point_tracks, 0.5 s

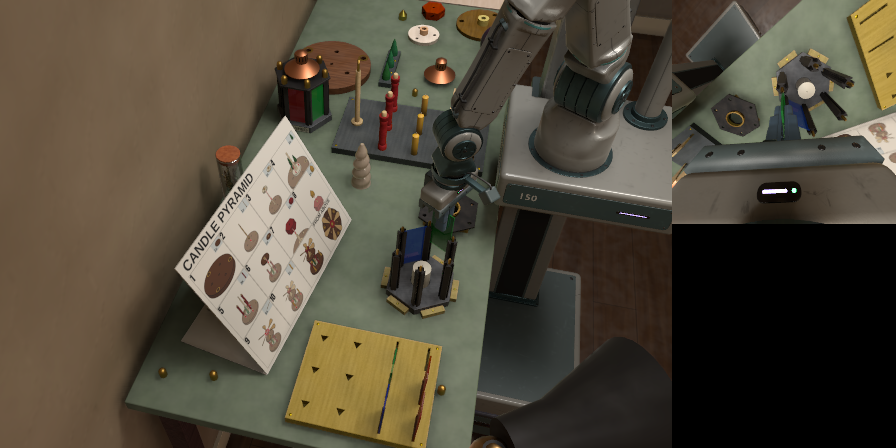R 204 -3 1299, 1 65 76, -69 55 -46, 2. Base. Camera 1145, 0 -65 -76
0: (449.3, 177.4, 1.208)
1: (445.6, 218.4, 1.304)
2: (438.5, 224.7, 1.294)
base: (0.000, 0.000, 0.000)

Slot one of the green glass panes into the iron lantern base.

0: (445.2, 201.0, 1.257)
1: (441.6, 239.2, 1.352)
2: (435.3, 244.9, 1.343)
